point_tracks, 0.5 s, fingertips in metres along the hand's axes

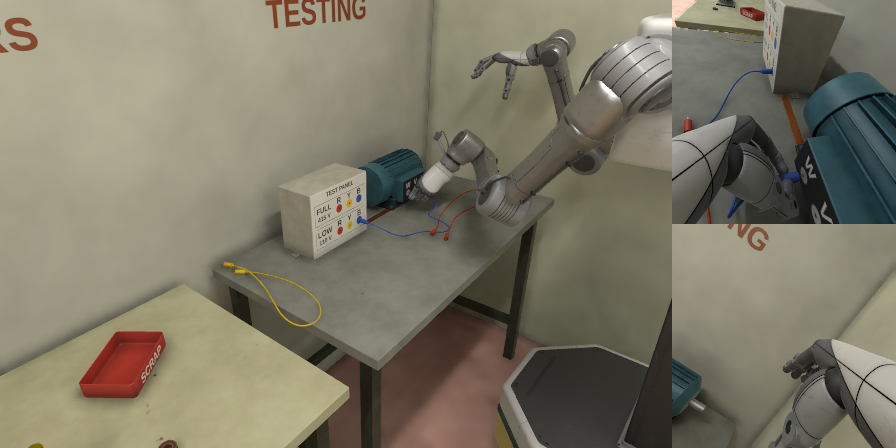R 505 -454 1528, -32 66 68, -66 -67 34, 104, tips 9 -10 133, 25 112 135, 7 113 135, -11 113 131. L 256 -96 1524, -29 41 86, 60 -63 50, 1, tips 18 -38 122, 19 -62 124, 7 -49 68, -11 -46 61. Base. Camera 649, -4 -89 -45
0: (510.2, 50.9, 1.446)
1: (504.0, 95.2, 1.507)
2: (474.8, 73.6, 1.549)
3 thumb: (0.009, -0.010, 0.133)
4 index: (0.025, 0.112, 0.135)
5 middle: (0.007, 0.113, 0.135)
6 ring: (-0.011, 0.113, 0.131)
10: (430.6, 175.4, 1.420)
11: (415.1, 191.9, 1.529)
12: (411.8, 195.6, 1.519)
13 thumb: (0.018, -0.038, 0.122)
14 index: (0.019, -0.062, 0.124)
15 middle: (0.007, -0.049, 0.068)
16 ring: (-0.011, -0.046, 0.061)
base: (0.000, 0.000, 0.000)

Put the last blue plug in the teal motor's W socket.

0: (510.1, 51.0, 1.446)
1: (503.9, 95.2, 1.507)
2: (474.7, 73.7, 1.549)
10: (429.2, 174.9, 1.424)
11: (413.8, 191.4, 1.532)
12: (410.6, 195.1, 1.522)
13 thumb: (0.020, -0.059, 0.114)
14 index: (0.023, -0.042, 0.112)
15 middle: (0.008, -0.049, 0.068)
